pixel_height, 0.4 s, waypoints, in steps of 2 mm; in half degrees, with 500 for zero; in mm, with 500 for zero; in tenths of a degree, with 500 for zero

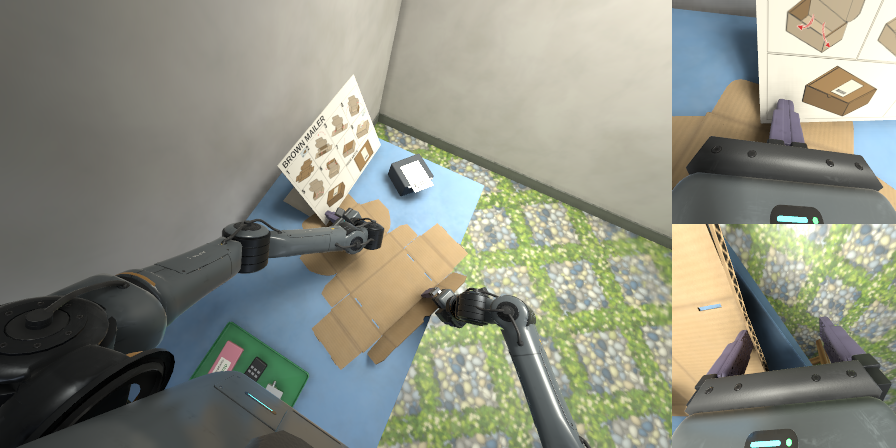R 327 863 50, -6 100 7, 62 10 -78, 94. L -21 837 359, -61 56 56, 67 0 74, 0. Base. Camera 1673, 0 93 36, 100 0 0

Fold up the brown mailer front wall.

R438312396491502492500 L322212414500499501501 B500500500
